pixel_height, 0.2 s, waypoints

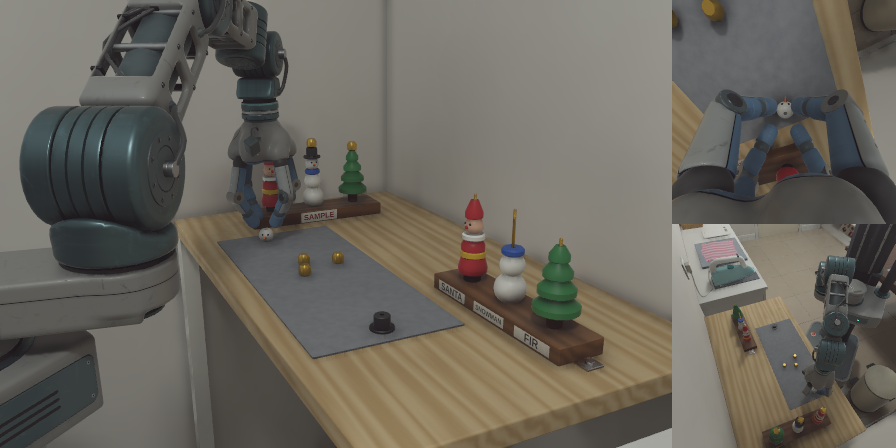R -124 320 1092, 0 100 -1, -68 1 74, 31, tips 0 -25 157, 25 0 158, 0 25 157, -25 0 157. Camera 370, -1 30 95, 100 2 0

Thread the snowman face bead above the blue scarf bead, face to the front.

R264216045500500500501t500500500i500500500m500500500r500500500
